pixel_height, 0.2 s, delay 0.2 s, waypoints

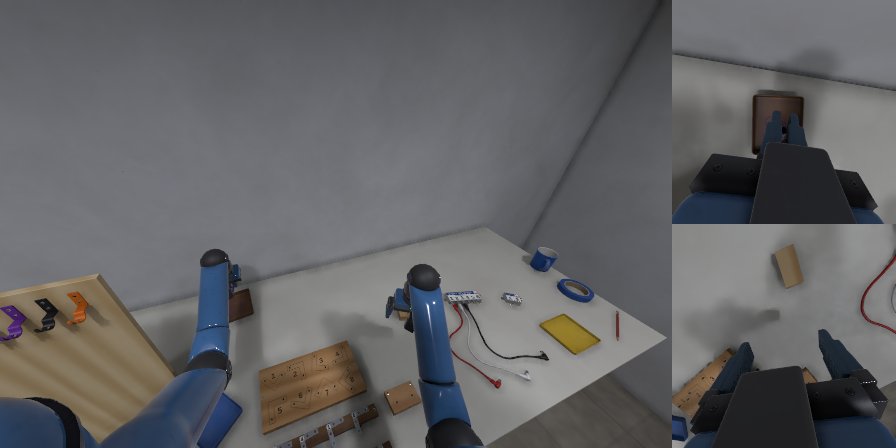R 220 645 460, 0 97 22, 98 4 -17, 94. L -406 681 627, -13 90 41, 95 0 30, 11. Base. Camera 797, 0 54 84, 100 0 0

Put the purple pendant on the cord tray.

R403315151 L233286093492500498489 B500500500
